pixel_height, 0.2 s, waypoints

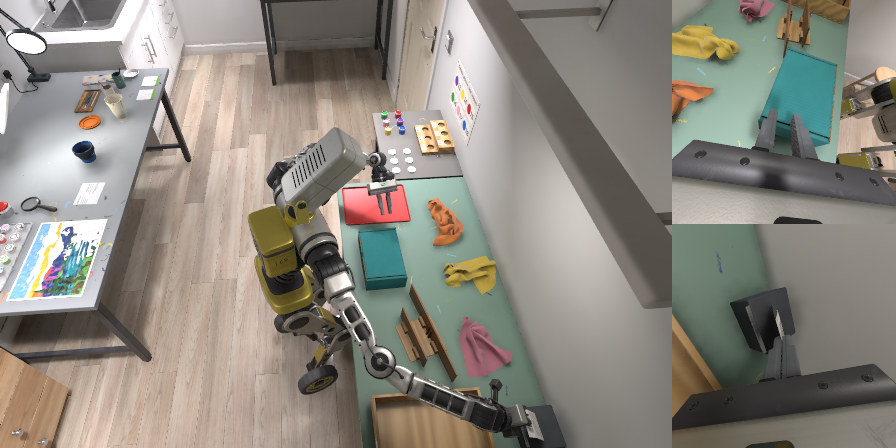R 528 1295 286, 76 64 6, 64 -77 5, 0. L 189 1294 1066, 17 64 -75, -97 0 -22, 20. Base. Camera 1458, -1 79 61, 100 1 0

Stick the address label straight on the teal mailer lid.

R524418195500499500501 L385210163 B500500500
